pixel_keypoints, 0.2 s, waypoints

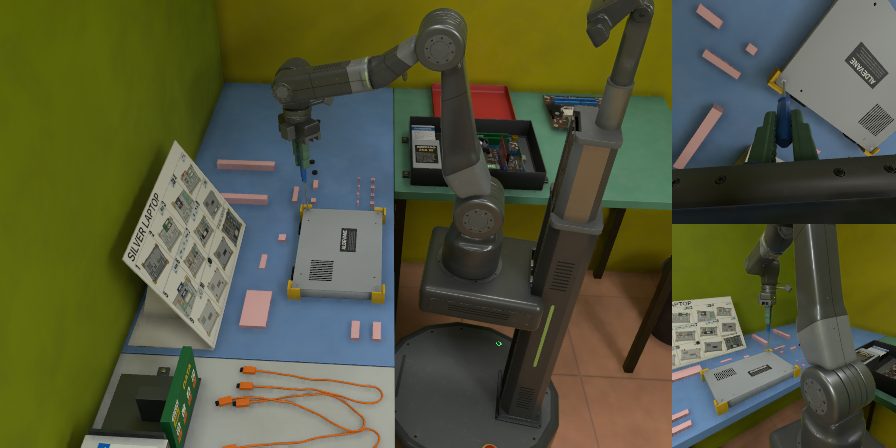R -84 -154 1697, 6 84 54, 64 38 -66, 13. Base. Camera 1151, 0 -76 -65

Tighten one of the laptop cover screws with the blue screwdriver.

R461341501464403500467410502 B499501499
